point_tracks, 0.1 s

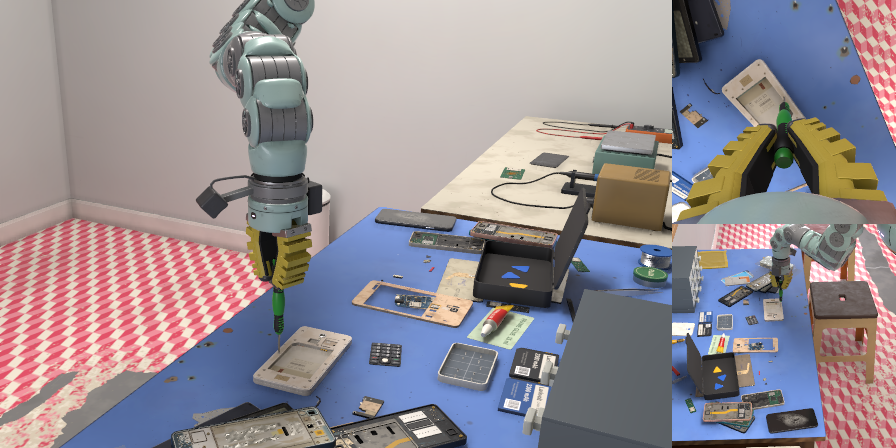R -70 59 888, -2 94 33, -66 -26 70, 7. Camera 472, 3 -94 -33
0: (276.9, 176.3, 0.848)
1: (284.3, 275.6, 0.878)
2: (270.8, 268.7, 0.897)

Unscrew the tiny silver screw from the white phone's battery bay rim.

0: (278.5, 178.6, 0.850)
1: (287.1, 275.4, 0.886)
2: (271.3, 272.8, 0.893)
